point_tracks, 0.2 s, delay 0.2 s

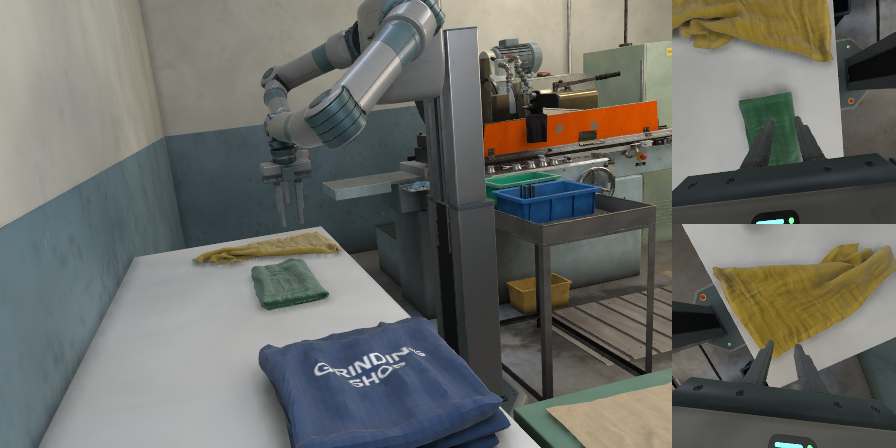R -147 -83 1817, 8 99 13, -93 3 36, 38. L -121 -10 1454, 9 94 33, 97 -16 20, 38. Base. Camera 1287, -11 -97 -23
0: (289.0, 163.8, 1.801)
1: (299.9, 198.5, 1.806)
2: (284.6, 199.2, 1.827)
10: (285.8, 177.2, 1.415)
11: (301.4, 217.9, 1.460)
12: (280.7, 221.2, 1.449)
base: (0.000, 0.000, 0.000)

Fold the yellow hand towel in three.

0: (284.0, 163.4, 1.828)
1: (296.1, 197.1, 1.840)
2: (279.7, 198.7, 1.845)
10: (289.4, 176.2, 1.452)
11: (304.4, 215.9, 1.497)
12: (284.3, 219.1, 1.486)
